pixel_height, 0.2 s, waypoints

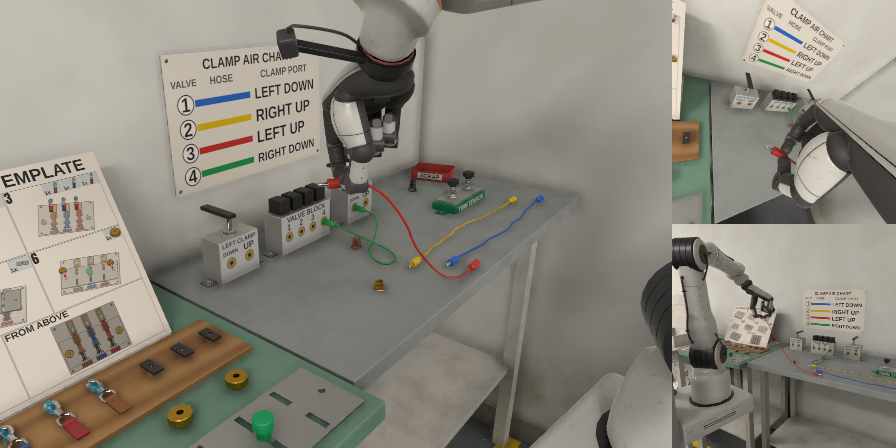R 15 239 714, -1 100 3, -20 -3 98, 0, tips 24 54 153, 27 80 155, 9 64 89, -14 61 80, -31 59 73. Base. Camera 479, 0 38 93, 100 0 0

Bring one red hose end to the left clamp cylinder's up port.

R312184255498513500500t505525486i505476485m500500500r500500500l501499500 B500500500
